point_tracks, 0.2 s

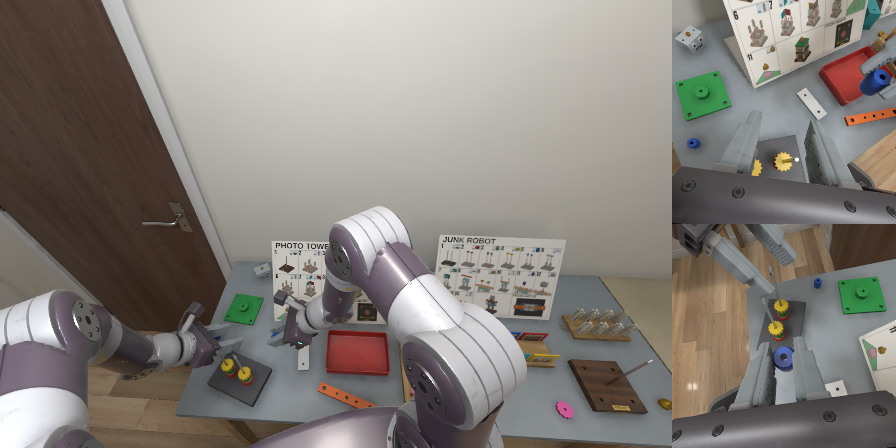R -153 284 724, -70 50 51, 5 -68 73, 22. L -273 290 739, 46 17 87, 75 45 -49, 47. Base. Head -17 43. Camera 1743, 0 -73 -68
0: (305.1, 319.7, 0.662)
1: (272.8, 343.4, 0.708)
2: (276.2, 327.4, 0.739)
10: (186.9, 345.0, 0.635)
11: (236.9, 343.8, 0.723)
12: (222.1, 327.4, 0.755)
base: (0.000, 0.000, 0.000)
head: (-0.299, 0.753)

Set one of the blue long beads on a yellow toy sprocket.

0: (287.8, 326.3, 0.659)
1: (256.9, 347.8, 0.708)
2: (260.1, 335.0, 0.732)
10: (177.4, 335.4, 0.666)
11: (226.3, 334.4, 0.756)
12: (211.8, 319.7, 0.787)
head: (-0.298, 0.753)
